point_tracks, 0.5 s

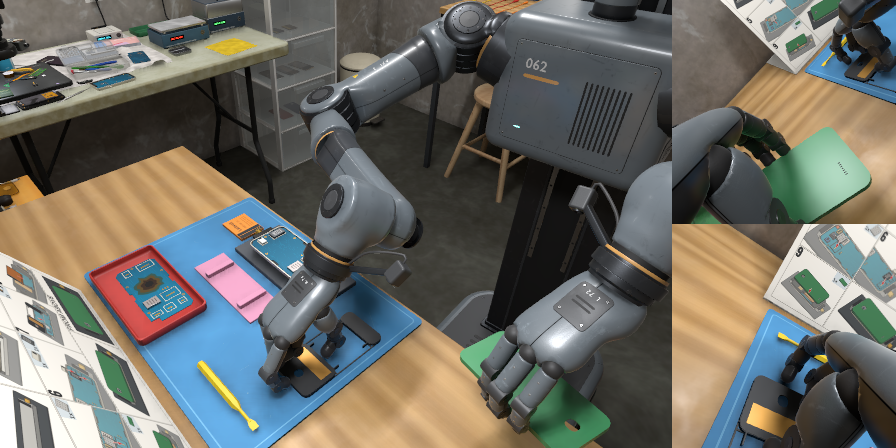R -42 188 649, 6 83 55, -83 35 -44, 35, tips 17 11 112, 27 81 113, 6 44 74, -13 40 67. L 202 163 516, 1 79 61, 89 -29 36, 67, tips 17 -6 124, 27 -90 125, 6 -90 125, -16 -90 121. Camera 1355, -1 -79 -61
0: (292.9, 297.6, 0.583)
1: (320.5, 356.1, 0.661)
2: (284.8, 376.2, 0.637)
3: (0.017, 0.011, 0.112)
4: (0.027, 0.081, 0.113)
5: (0.006, 0.044, 0.074)
6: (-0.013, 0.040, 0.067)
10: (557.7, 298.1, 0.443)
11: (558.0, 361.9, 0.532)
12: (495.7, 396.0, 0.500)
13: (0.017, -0.006, 0.124)
14: (0.027, -0.090, 0.125)
15: (0.006, -0.090, 0.125)
16: (-0.016, -0.090, 0.121)

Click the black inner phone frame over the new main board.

0: (293.9, 301.3, 0.587)
1: (321.1, 358.9, 0.665)
2: (285.8, 379.0, 0.641)
6: (-0.013, 0.040, 0.066)
10: (557.8, 298.0, 0.443)
11: (553.0, 364.7, 0.529)
12: (501.7, 392.8, 0.503)
13: (0.017, -0.019, 0.123)
14: (0.030, -0.083, 0.125)
15: (0.005, -0.086, 0.124)
16: (-0.019, -0.089, 0.121)
